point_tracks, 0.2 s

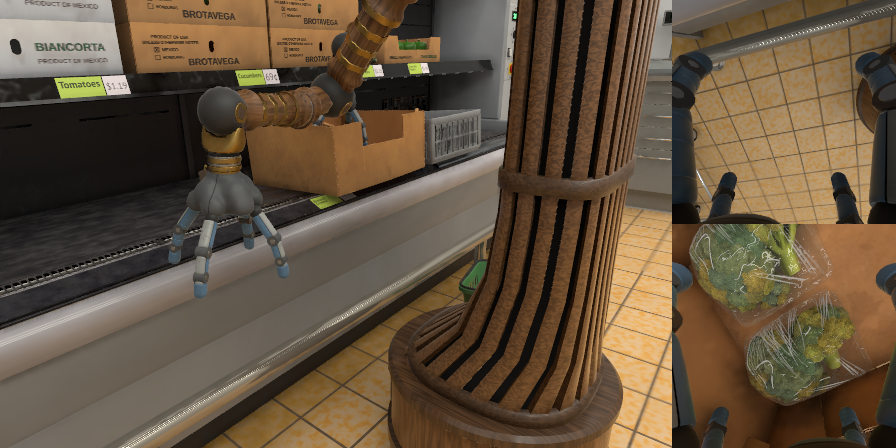R -18 -287 1507, -16 86 48, 86 36 -36, 195, tips 0 -125 169, 125 0 169, 0 124 169, -125 0 170. L -207 74 874, -5 94 33, 20 -32 93, 195, tips 0 110 179, 110 0 179, 0 -110 179, -110 0 179. Camera 1052, -3 -94 -33
0: (335.3, 99.8, 1.449)
1: (302.1, 126.6, 1.545)
2: (358.2, 145.7, 1.468)
3: (0.000, -0.125, 0.169)
4: (0.125, 0.000, 0.169)
5: (0.000, 0.124, 0.169)
6: (-0.125, 0.000, 0.170)
10: (224.6, 201.5, 0.834)
11: (247.8, 241.7, 0.974)
12: (200.2, 286.9, 0.774)
13: (0.000, 0.110, 0.179)
14: (0.110, 0.000, 0.179)
15: (0.000, -0.110, 0.179)
16: (-0.110, 0.000, 0.179)

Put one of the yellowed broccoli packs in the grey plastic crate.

0: (335.9, 107.5, 1.456)
1: (302.7, 133.5, 1.552)
2: (358.5, 153.3, 1.475)
5: (0.000, 0.125, 0.169)
6: (-0.125, 0.000, 0.169)
10: (224.8, 201.6, 0.834)
11: (247.9, 241.8, 0.973)
12: (200.3, 287.0, 0.773)
